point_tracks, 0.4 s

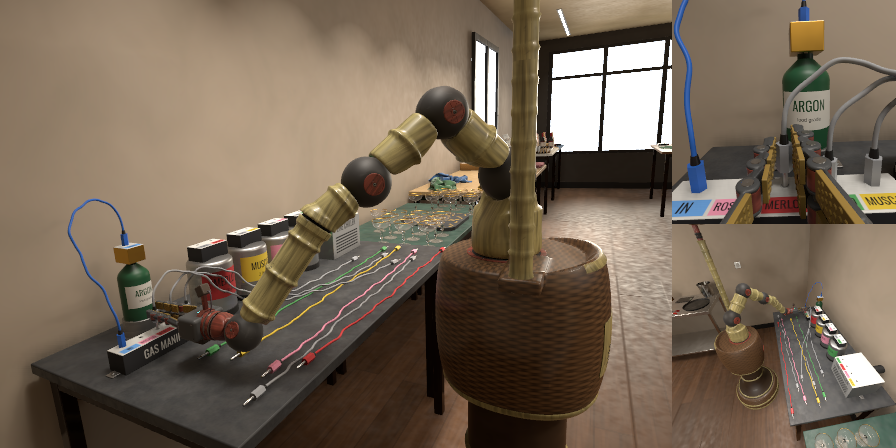R -436 217 1080, -86 -5 50, 50 -21 84, 16. Base. Camera 1265, -6 -98 -21
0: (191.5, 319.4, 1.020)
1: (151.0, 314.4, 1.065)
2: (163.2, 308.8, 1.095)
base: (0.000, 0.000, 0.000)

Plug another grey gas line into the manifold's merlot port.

0: (194.3, 329.5, 1.026)
1: (157.0, 324.0, 1.079)
2: (163.7, 320.7, 1.096)
